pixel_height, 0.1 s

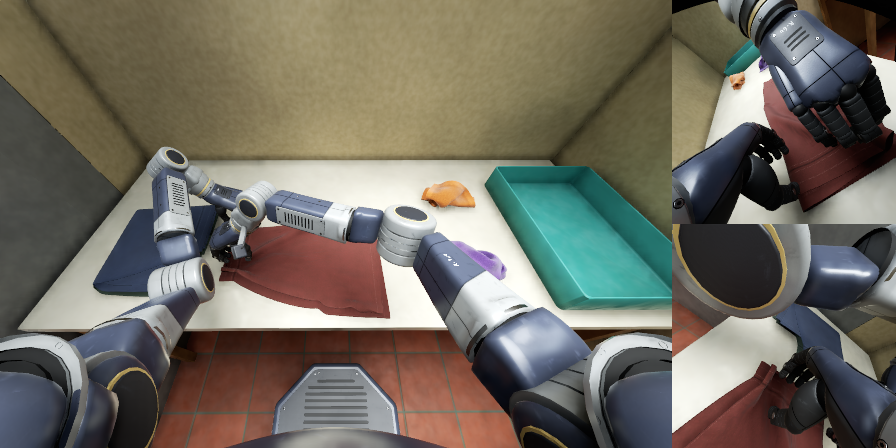R -272 551 314, 1 100 0, -100 1 -1, 42, tips 15 18 124, 21 76 125, 4 76 125, -13 76 122, -28 78 109. L -292 553 436, 1 100 -1, -100 1 0, 42, tips 15 -18 124, 21 -76 125, 4 -76 125, -13 -76 122, -28 -78 109. Base. Head 0 52. Camera 620, 0 79 62, 100 0 0

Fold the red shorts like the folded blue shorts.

R233258061500500500501t500500500i500500500m500500500r500500500l500500500 L241224058500500500501t500500500i500500500m500500500r500500500l500500500 B500500500
